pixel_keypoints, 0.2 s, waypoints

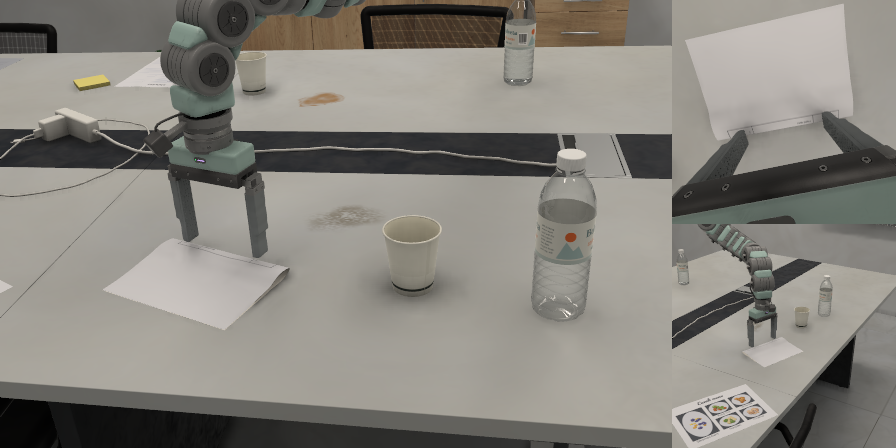R -158 21 1067, 6 88 46, -88 -17 45, 110. Camera 1289, -6 -88 -47

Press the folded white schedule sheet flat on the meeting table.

R377338483427471484352449484
